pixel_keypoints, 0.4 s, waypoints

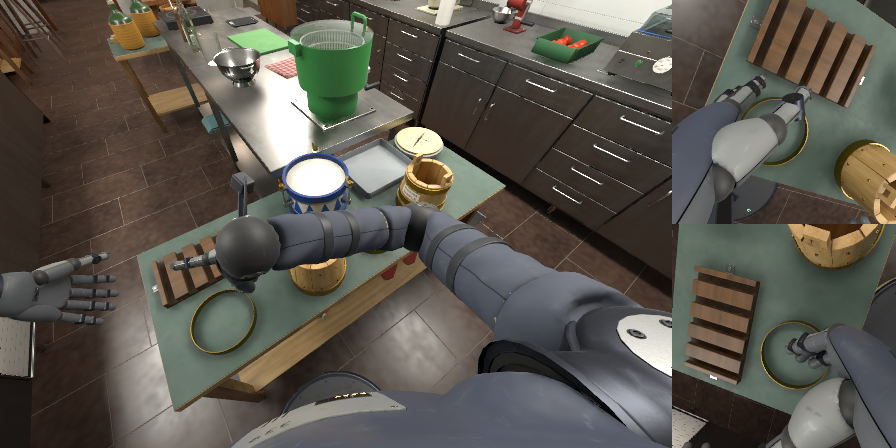R -235 81 465, -90 23 38, 42 22 88, 96, tips 15 -12 123, 21 106 124, 4 106 125, -13 107 122, -28 104 102. L -390 100 450, 84 2 54, 52 -34 -79, 50, tips 69 -86 88, 34 -146 93, 5 -156 98, -23 -146 96, -49 -122 84. Base. Head -14 53. Camera 1529, 0 -60 -80

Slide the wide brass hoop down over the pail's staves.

R424546500354561537391565469t557593468i513540470m501544480r493532483l488511492 L184593500282576505288586496t499499499i500500500m500500500r500498497l500499498
